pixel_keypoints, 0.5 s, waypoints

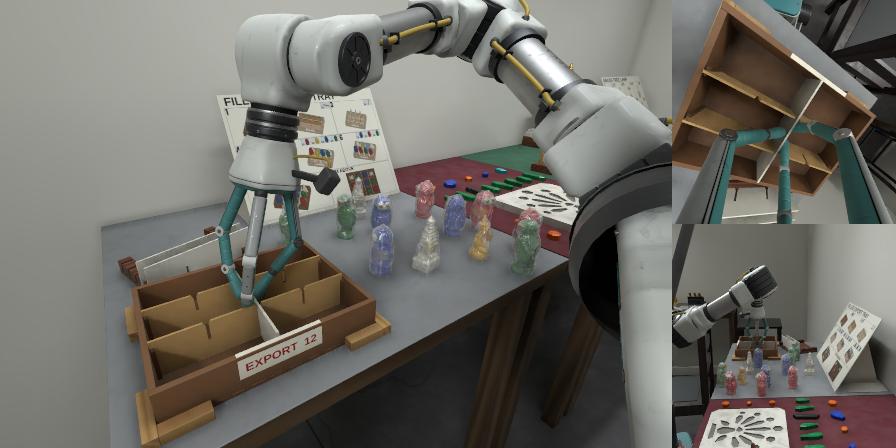R -111 92 454, -18 95 27, -82 1 -58, 12, tips 0 -4 197, 14 9 200, -14 9 200. Base. Camera 320, -1 -91 -41

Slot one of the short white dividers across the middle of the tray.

R424466491430594500396601482t500488501i506502500m493502500 B500500500
